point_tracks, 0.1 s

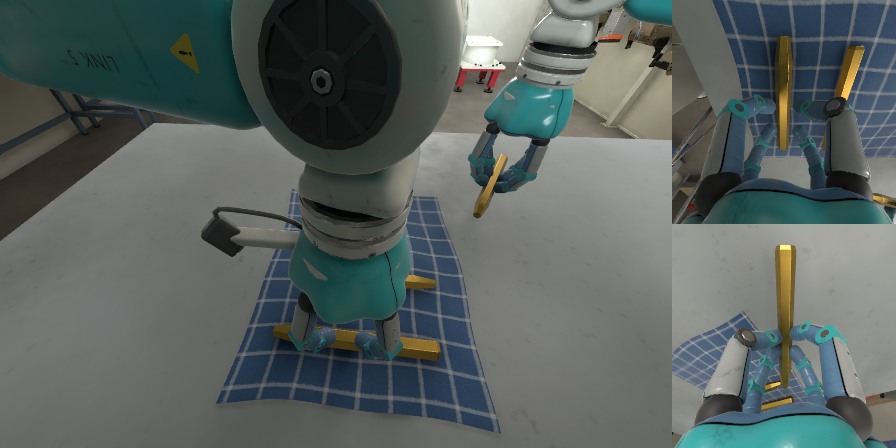R 222 -65 370, -1 70 71, 18 70 -69, 14, tips 0 -11 122, 17 0 121, 0 16 122, -12 0 122. L 10 90 245, 0 71 70, -62 -55 56, 31, tips 0 23 121, 22 0 122, 0 -21 122, -24 0 122. Base. Head 6 45. Camera 1168, 0 -71 -71
0: (540.2, 85.1, 0.285)
1: (485.0, 170.0, 0.382)
2: (499.3, 184.0, 0.358)
3: (0.000, -0.011, 0.122)
4: (0.017, 0.000, 0.121)
5: (0.000, 0.016, 0.122)
6: (-0.012, 0.000, 0.122)
10: (351.5, 229.5, 0.161)
11: (329.3, 299.6, 0.259)
12: (364.5, 340.4, 0.231)
13: (0.000, 0.023, 0.121)
14: (0.022, 0.000, 0.122)
15: (0.000, -0.021, 0.122)
16: (-0.024, 0.000, 0.122)
base: (0.000, 0.000, 0.000)
head: (0.105, 0.784)

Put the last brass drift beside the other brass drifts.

0: (523.7, 92.9, 0.268)
1: (474.3, 182.5, 0.360)
2: (480.2, 191.6, 0.346)
3: (-0.002, 0.004, 0.113)
4: (-0.011, 0.003, 0.098)
5: (-0.007, -0.018, 0.096)
6: (0.016, 0.003, 0.100)
10: (298.7, 183.6, 0.160)
11: (290.1, 263.9, 0.265)
12: (335.4, 318.4, 0.224)
13: (0.000, 0.033, 0.122)
14: (0.033, 0.000, 0.123)
15: (0.000, -0.033, 0.123)
16: (-0.033, 0.000, 0.123)
